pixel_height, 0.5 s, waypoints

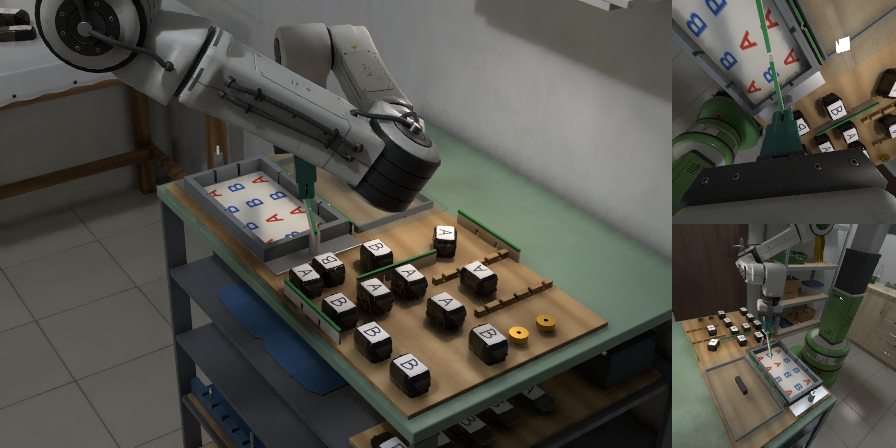R -40 740 1330, 3 100 -4, 99 -2 15, 3. Base. Camera 871, 0 52 86, 100 -1 0

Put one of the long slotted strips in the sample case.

R257167117497451502497 B500500500
